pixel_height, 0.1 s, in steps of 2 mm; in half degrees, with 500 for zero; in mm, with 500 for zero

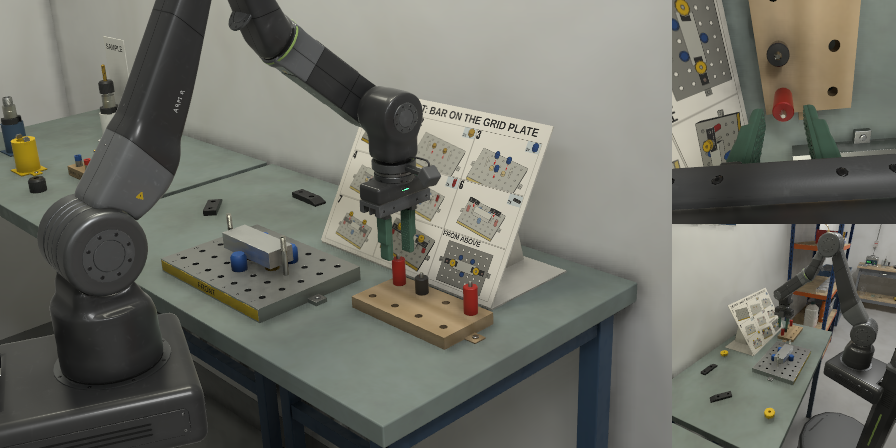R 58 603 1399, 0 100 0, -76 0 -64, 36. Camera 1547, -3 37 93, 100 7 0

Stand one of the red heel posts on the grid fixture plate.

R398260460500500500500
